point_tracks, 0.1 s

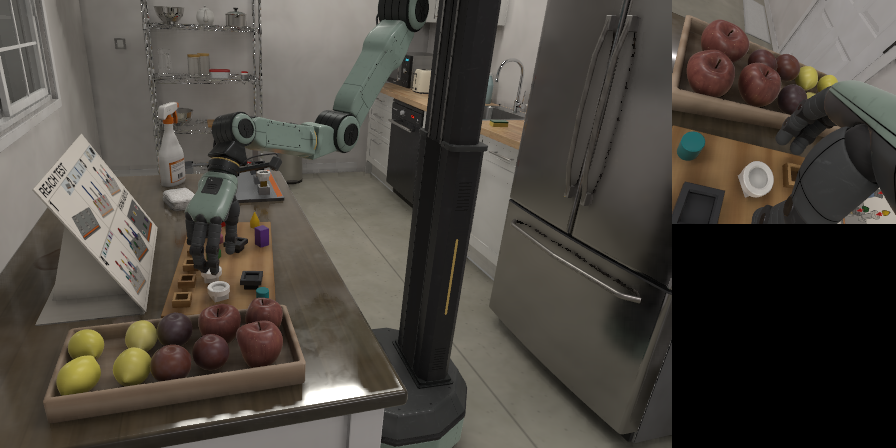R -234 64 985, -5 93 37, -24 35 -91, 72, tips 20 11 149, 31 101 150, 9 102 150, -13 49 79. Base. Camera 1462, 4 -92 -39
0: (216.2, 198.4, 0.941)
1: (228.8, 245.8, 1.026)
2: (207.9, 264.3, 0.943)
3: (0.020, 0.011, 0.149)
4: (0.031, 0.101, 0.150)
5: (0.009, 0.102, 0.150)
6: (-0.013, 0.049, 0.079)
base: (0.000, 0.000, 0.000)

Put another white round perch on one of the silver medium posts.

0: (214.7, 213.3, 0.940)
1: (226.6, 260.1, 1.025)
2: (206.3, 279.5, 0.940)
6: (-0.013, 0.049, 0.078)
